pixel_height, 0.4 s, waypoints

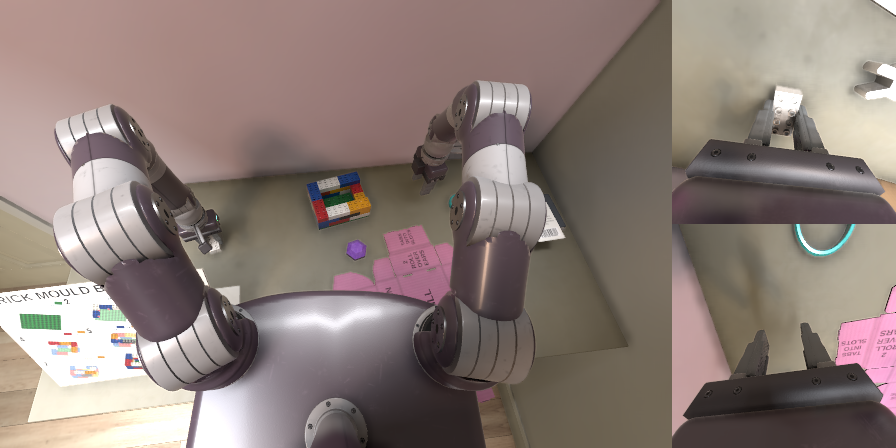R 255 775 528, 0 100 0, 29 0 -96, 46. L -353 820 363, 0 100 0, -95 0 -33, 30. Base. Head 0 63. Camera 844, 0 89 45, 100 0 0

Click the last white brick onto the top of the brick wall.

R421183069 L213227087500500500470 B500500500
